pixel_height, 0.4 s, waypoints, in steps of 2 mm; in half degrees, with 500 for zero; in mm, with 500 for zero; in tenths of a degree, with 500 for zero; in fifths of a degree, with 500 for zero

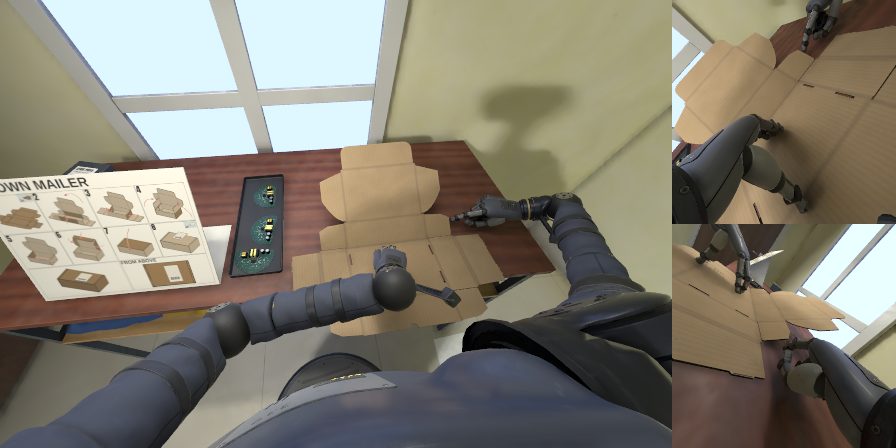R 414 593 428, -42 90 12, -87 -44 24, 0, tips 33 78 95, 29 110 121, 5 40 64, -10 37 58, -22 37 54. L 143 573 245, 2 100 2, -26 2 -97, 96, tips 14 14 122, 21 -106 124, 4 -107 125, -13 -107 122, -28 -104 102. Base. Head -16 54. Camera 1408, 0 81 59, 100 0 0

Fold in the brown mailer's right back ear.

R459227410499490500500t500500500i500500500m500500500r500500500l501500500 L389280410492502502500t500499501i500500500m506505503 B500500500
